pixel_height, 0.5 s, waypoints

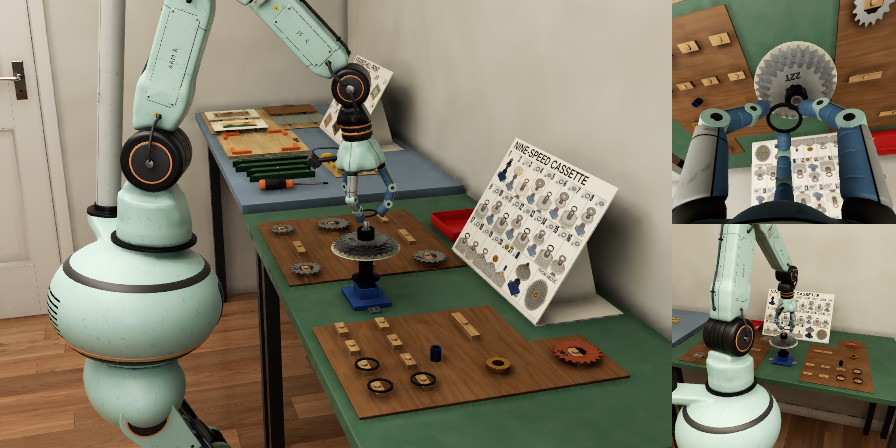R 53 524 1556, 11 99 0, 44 -5 90, 40, tips 0 -27 146, 24 13 146, -25 15 146. Base. Camera 718, 0 33 94, 100 1 0

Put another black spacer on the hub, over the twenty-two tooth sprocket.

R362222164501498496485t500503500i497499499m504498499 B500500500
